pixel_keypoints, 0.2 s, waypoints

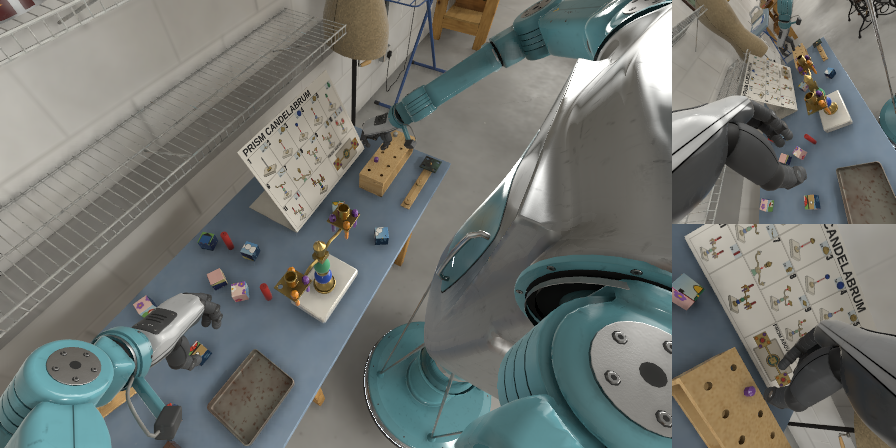R 119 -238 1029, 10 34 93, -96 -23 19, 17, tips 15 24 125, 15 70 125, 6 43 74. L -200 173 508, 3 56 83, -21 81 -54, 40, tips 15 -19 124, 24 -74 126, 6 -74 125. Base. Camera 875, -3 -56 -83

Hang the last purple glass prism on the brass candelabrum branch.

R543350525550387521535383523t500500500i499500501m500500500 L331629502357704498376640503t500500500i500500500m499501500 B500500500
